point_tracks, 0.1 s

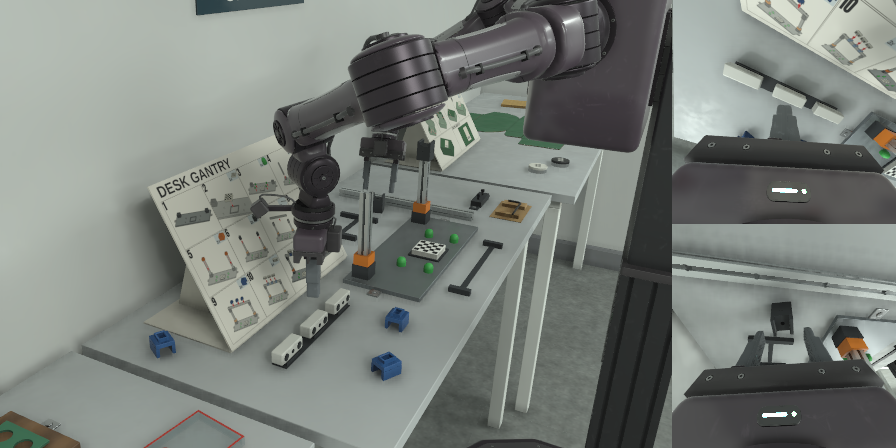R 108 -94 1659, -11 99 5, 97 12 -23, 56. L -38 109 1097, -1 92 39, 13 -38 91, 0. Base. Camera 1399, 2 -92 -39
0: (383.0, 138.8, 1.653)
1: (363.1, 184.4, 1.668)
2: (392.4, 187.6, 1.651)
10: (312.4, 222.1, 1.051)
11: (313.4, 285.1, 1.106)
12: (311.5, 290.8, 1.088)
base: (0.000, 0.000, 0.000)

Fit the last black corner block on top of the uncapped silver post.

0: (382.8, 138.7, 1.654)
1: (363.0, 184.4, 1.669)
2: (392.2, 187.5, 1.651)
